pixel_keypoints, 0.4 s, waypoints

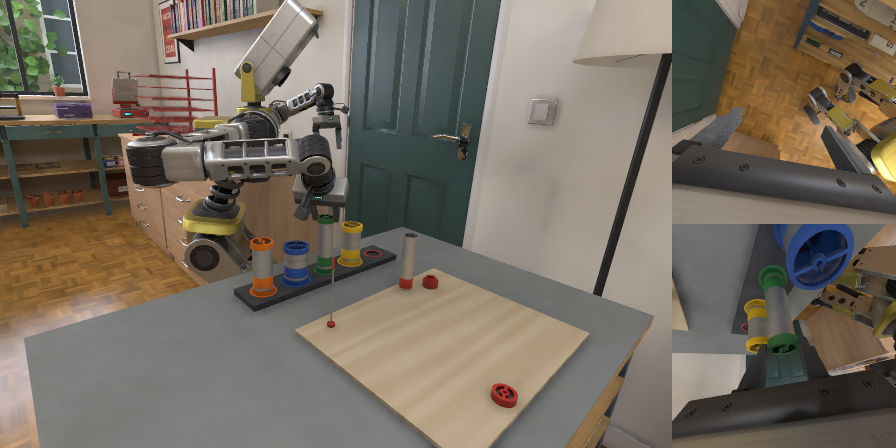R -24 -20 888, 8 52 85, -98 -9 15, 41. L -27 -301 1490, 9 97 21, -65 22 -72, 110. Base. Camera 427, 4 -95 -32

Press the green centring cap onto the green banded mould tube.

R483450506500496506478494505 L489337500 B500500500
